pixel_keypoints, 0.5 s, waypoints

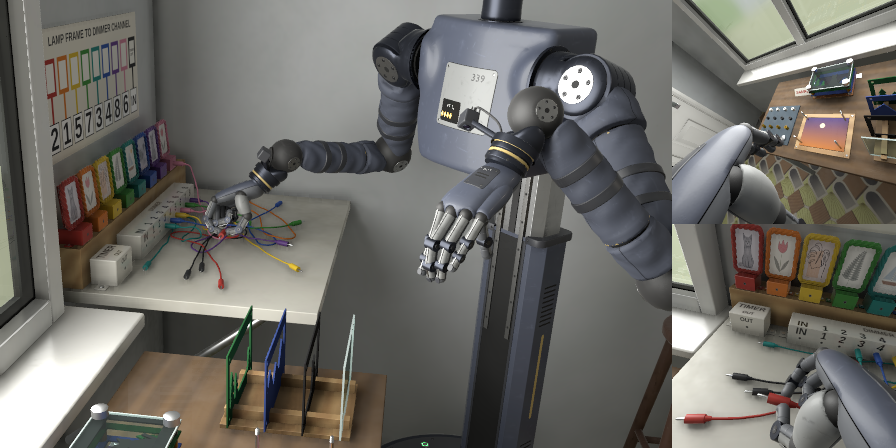R -241 28 1614, -15 98 -16, -98 -12 18, 1, tips 17 35 106, 18 56 108, 6 45 63, -10 43 56, -22 42 51. L 166 48 1029, -5 94 34, 79 -17 59, 96, tips 15 12 123, 21 -106 124, 4 -106 125, -13 -107 122, -28 -104 102. Base. Camera 646, 5 -94 -34

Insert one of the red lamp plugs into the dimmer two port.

R394414509372489519369486523t501509496i502491495m500500500r500500500l501500500 L629426500 B500500500
